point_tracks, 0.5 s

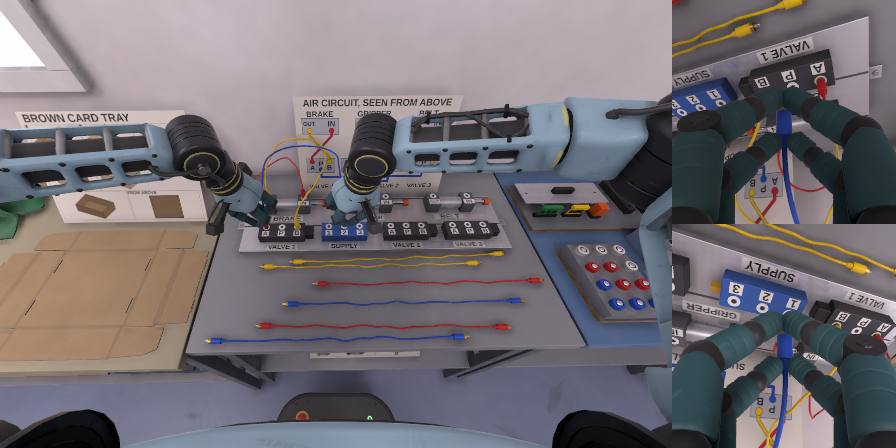R 23 -21 567, -14 39 91, -93 25 -25, 0, tips 19 -7 131, 19 6 131, -19 10 132, -19 -8 131. L -164 -19 568, 13 39 91, -95 -21 23, 0, tips 19 5 131, 19 -7 131, -19 -9 131, -19 10 132. Base. Head 0 53. Camera 625, 0 -60 -80
0: (357.8, 184.1, 0.458)
1: (349.8, 212.2, 0.569)
2: (341.2, 214.5, 0.564)
3: (0.019, -0.007, 0.131)
4: (0.019, 0.006, 0.131)
5: (-0.019, 0.010, 0.132)
6: (-0.019, -0.008, 0.131)
10: (230.9, 185.1, 0.458)
11: (254.4, 213.1, 0.570)
12: (262.6, 215.0, 0.566)
13: (0.019, 0.005, 0.131)
14: (0.019, -0.007, 0.131)
15: (-0.019, -0.009, 0.131)
16: (-0.019, 0.010, 0.132)
base: (0.000, 0.000, 0.000)
head: (0.001, 0.925)

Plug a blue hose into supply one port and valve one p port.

0: (337.8, 203.9, 0.550)
1: (333.7, 216.8, 0.667)
2: (326.3, 219.1, 0.663)
3: (0.019, -0.004, 0.130)
4: (0.019, 0.001, 0.128)
5: (-0.019, 0.002, 0.129)
6: (-0.019, -0.002, 0.129)
10: (253.3, 204.5, 0.551)
11: (270.2, 217.6, 0.669)
12: (277.4, 219.7, 0.665)
13: (0.019, 0.003, 0.130)
14: (0.019, -0.003, 0.129)
15: (-0.019, -0.003, 0.129)
16: (-0.019, 0.003, 0.129)
head: (0.003, 0.923)
